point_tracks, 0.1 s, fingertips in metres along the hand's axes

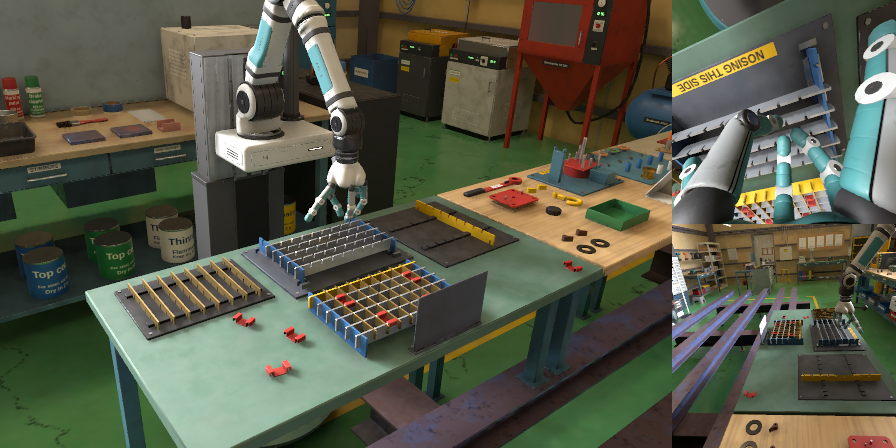R 26 -28 1554, -2 91 41, 79 26 -55, 16, tips 0 -16 146, 112 -36 129, 10 13 147, -9 13 147, -112 -37 129. Base. Camera 703, 3 -91 -41
0: (345.6, 170.4, 1.505)
1: (339.3, 211.1, 1.564)
2: (350.0, 214.4, 1.544)
3 thumb: (0.000, -0.016, 0.146)
4 index: (0.112, -0.036, 0.129)
5 middle: (0.010, 0.013, 0.147)
6 ring: (-0.009, 0.013, 0.147)
7 little: (-0.112, -0.037, 0.129)
base: (0.000, 0.000, 0.000)

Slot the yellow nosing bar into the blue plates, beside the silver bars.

0: (360.8, 167.7, 1.519)
1: (353.4, 208.3, 1.576)
2: (365.2, 210.9, 1.561)
4 index: (0.112, -0.036, 0.130)
6 ring: (-0.009, 0.012, 0.147)
7 little: (-0.112, -0.036, 0.130)
